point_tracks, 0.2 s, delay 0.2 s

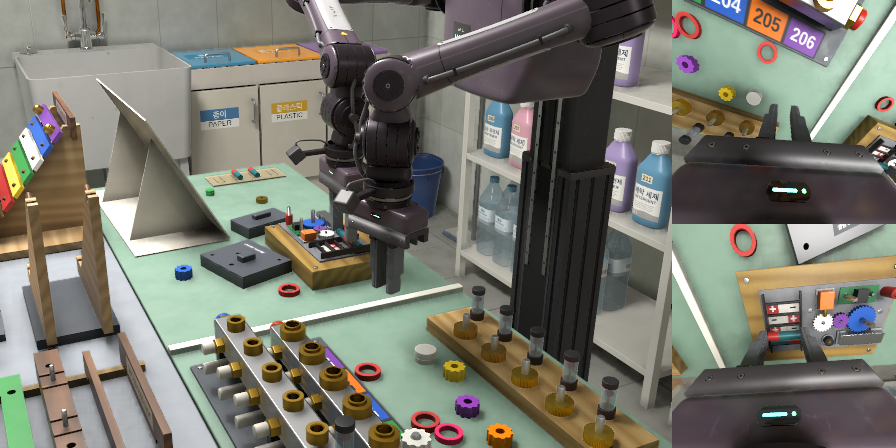R 14 8 1440, 0 93 37, -42 -33 84, 47. L 71 82 1172, 0 93 37, -67 -28 69, 18. Base. Camera 613, 0 -93 -37
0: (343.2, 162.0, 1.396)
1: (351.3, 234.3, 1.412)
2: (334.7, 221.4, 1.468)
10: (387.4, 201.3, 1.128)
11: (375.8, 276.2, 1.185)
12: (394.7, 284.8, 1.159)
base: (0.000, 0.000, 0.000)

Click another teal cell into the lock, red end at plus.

0: (343.4, 166.1, 1.400)
1: (350.2, 237.2, 1.420)
2: (336.1, 226.1, 1.468)
10: (387.2, 201.2, 1.128)
11: (375.7, 276.2, 1.185)
12: (394.6, 284.7, 1.159)
